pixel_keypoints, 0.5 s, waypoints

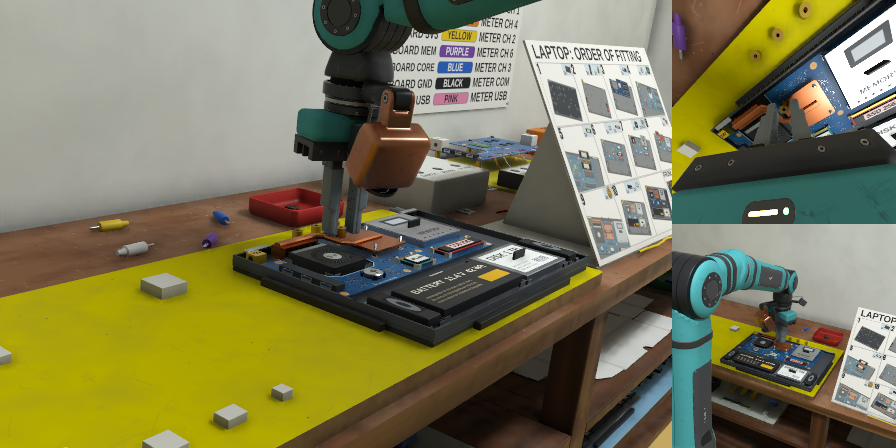R 6 -2 877, -10 96 26, 88 -4 47, 18. Camera 1086, 10 -96 -27

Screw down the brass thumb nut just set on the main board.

R515335500498497503511494497
